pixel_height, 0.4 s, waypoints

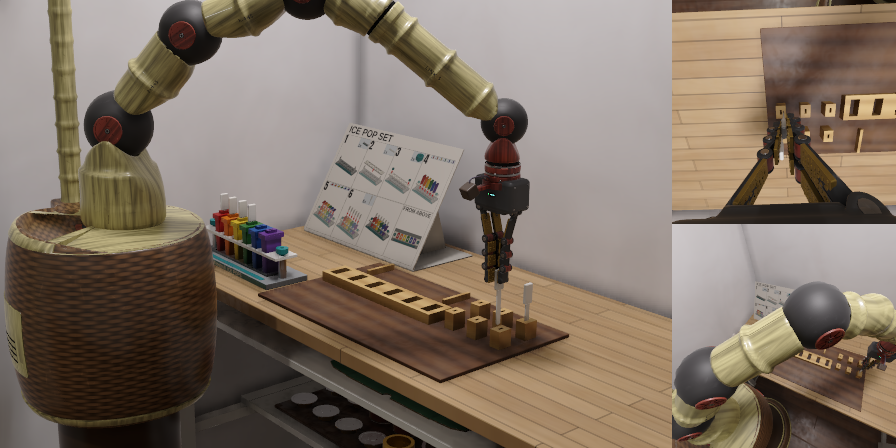R 297 615 1824, 1 100 1, -62 0 78, 7. Base. Camera 767, 0 28 96, 100 0 0

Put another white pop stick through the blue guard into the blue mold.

R434237185500501500493 B500500500
